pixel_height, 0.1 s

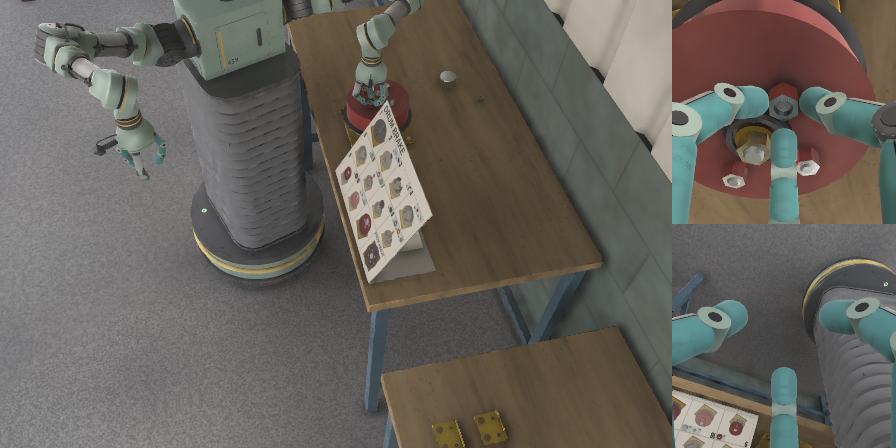R -471 1194 1090, 1 100 0, -16 0 99, 50, tips 0 -33 147, 28 16 147, -28 17 146. L 104 1357 1514, 2 100 3, -90 3 -43, 23, tips 0 20 146, 17 -10 147, -17 -10 147. Base. Camera 1518, 0 80 61, 100 0 0

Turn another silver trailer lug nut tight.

R145165323500500500501t500500500i500500500m500500500 L370098161500430496501i500500500m500500500 B500500500
